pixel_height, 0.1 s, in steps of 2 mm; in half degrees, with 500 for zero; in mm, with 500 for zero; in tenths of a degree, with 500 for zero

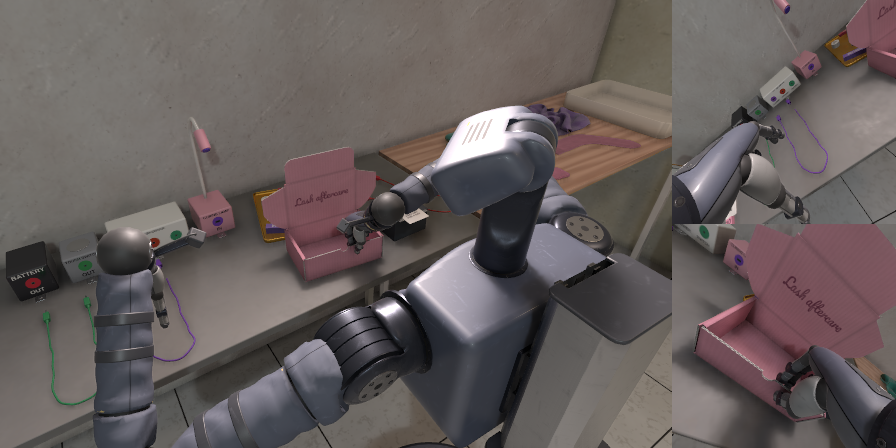R 35 725 903, -3 100 7, -45 -8 89, 0, tips 15 39 124, 24 52 126, 6 52 125, -10 40 65, -21 39 58. L -346 584 581, 0 100 0, 49 0 -87, 96, tips 15 12 123, 23 -106 124, 6 -106 125, -10 -40 66, -21 -39 60. Base. Camera 1588, -1 58 81, 100 2 0

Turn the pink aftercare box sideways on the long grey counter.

R356248432500486500500t503527487i496485493m499488493r500500497l501500498 L156299502t500500500i500500500m500500500r500500500l499500500
